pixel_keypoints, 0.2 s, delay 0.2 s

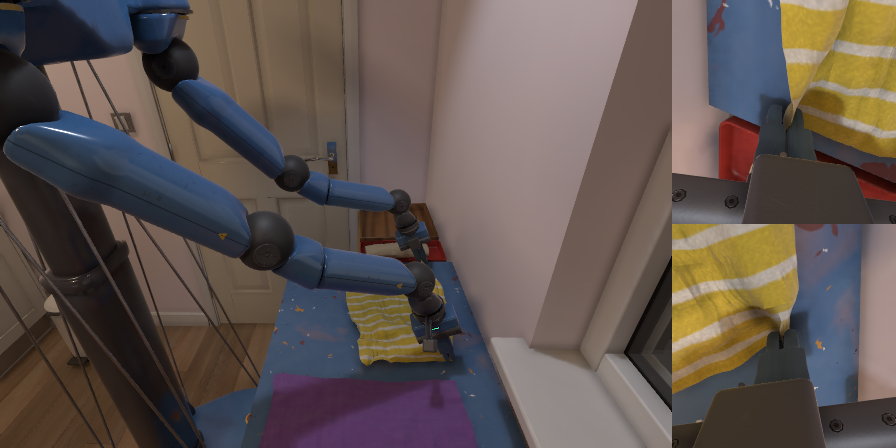R 255 292 801, 42 80 42, 90 -34 -25, 2. L 275 115 1118, 42 80 42, -90 35 25, 5. Base. Camera 1504, -5 -87 -48

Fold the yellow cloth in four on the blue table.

R594633496604689498617684497 L572505497582551496587548498 B500500500
